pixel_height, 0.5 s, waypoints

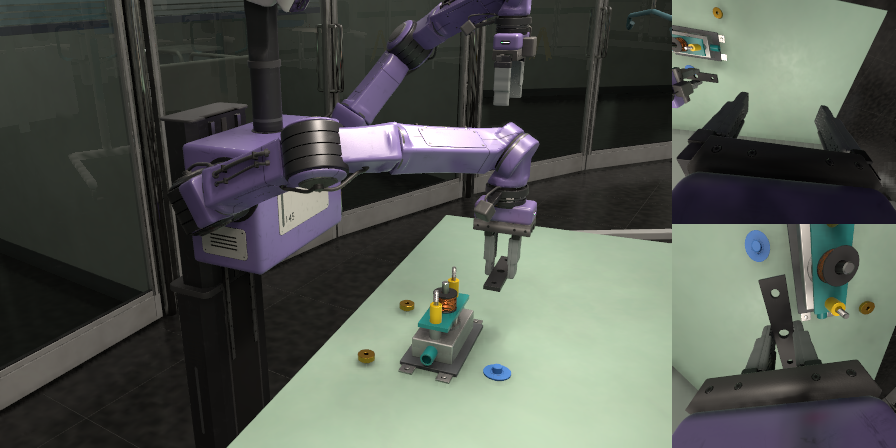R 276 468 1028, -1 100 0, -90 -1 44, 28. L 343 216 1315, 0 100 0, 47 0 88, 94. Base. Camera 609, -1 35 94, 100 3 0

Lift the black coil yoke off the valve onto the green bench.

R505327021500500499494 L507094393 B500500500
